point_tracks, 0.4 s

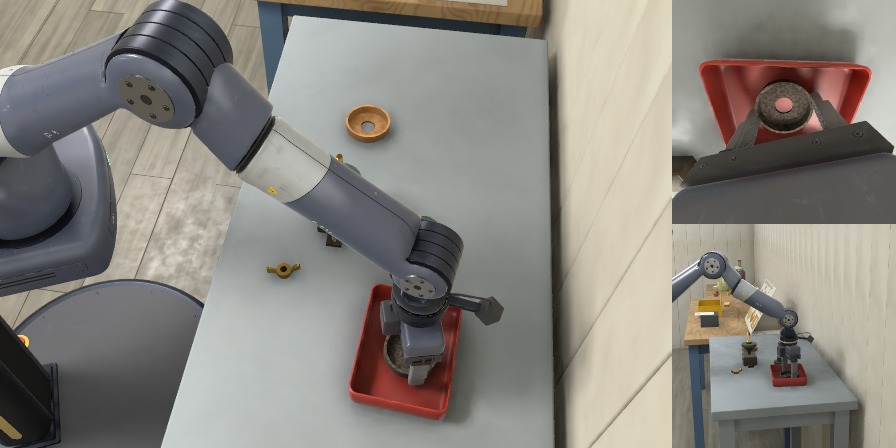R 103 170 962, 1 58 81, 9 81 -58, 74. Camera 904, -1 -58 -81
0: (418.0, 304.5, 0.864)
1: (405.5, 317.1, 0.989)
2: (416.1, 380.2, 0.934)

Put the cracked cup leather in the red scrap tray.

0: (417.9, 304.4, 0.864)
1: (404.5, 311.4, 0.994)
2: (417.0, 386.6, 0.929)
